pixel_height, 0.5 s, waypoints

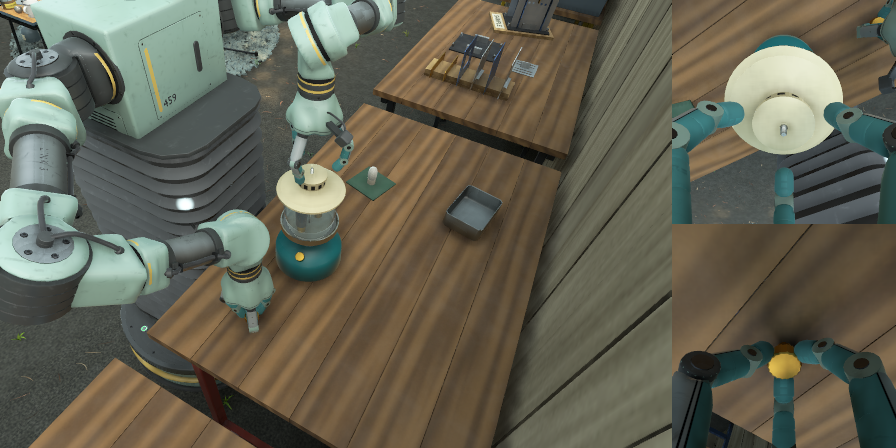R -112 763 448, 0 100 0, 97 0 -26, 21, tips 0 -18 146, 16 9 147, -17 10 146. L -6 513 624, 0 100 0, -46 0 -89, 73, tips 0 44 146, 39 -22 146, -39 -22 147. Base. Camera 790, 5 73 68, 100 -7 0

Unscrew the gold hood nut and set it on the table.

R250314027500500500485t500508497i489494495m510495495 L311172254500500500501t500500500i501500500m500500500 B500500500
